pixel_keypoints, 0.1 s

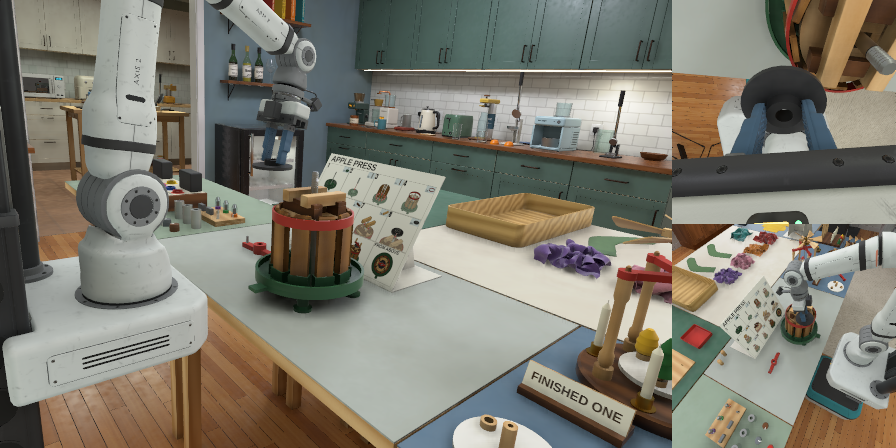R -136 -145 1004, -22 97 6, 79 21 -58, 35. Base. Camera 428, 7 -96 -26

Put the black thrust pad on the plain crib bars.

R473304478454385479466388480 B500500500
